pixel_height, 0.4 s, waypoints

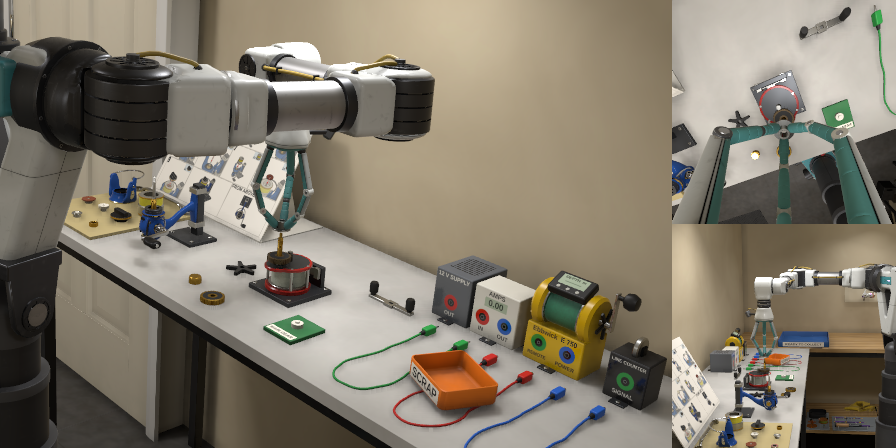R -48 564 1588, 0 100 0, -13 0 -99, 14, tips 0 -13 199, 11 6 199, -12 7 199. Base. Camera 715, 3 33 94, 100 -9 0

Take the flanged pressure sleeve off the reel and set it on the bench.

R335240141500500500487t500507497i490494496m509495496 B500500500
